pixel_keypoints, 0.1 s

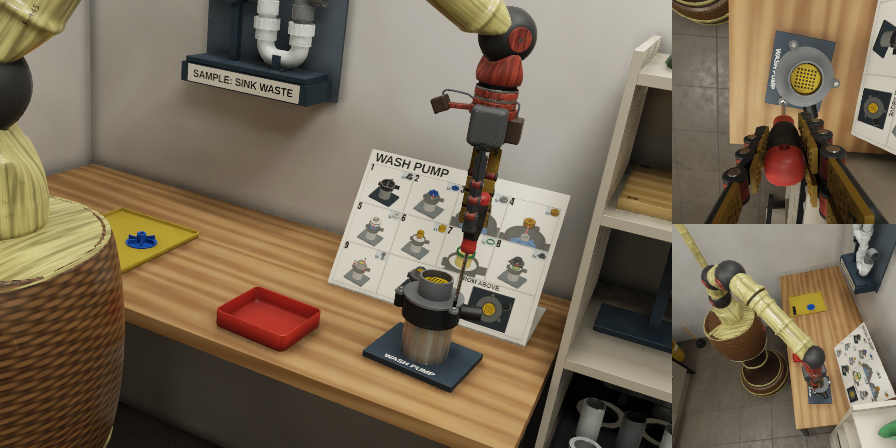R 214 -12 1143, -11 93 36, 34 -30 89, 30. Base. Camera 666, 11 -93 -36

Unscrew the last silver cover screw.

R648378502638495505629481498 B500500500
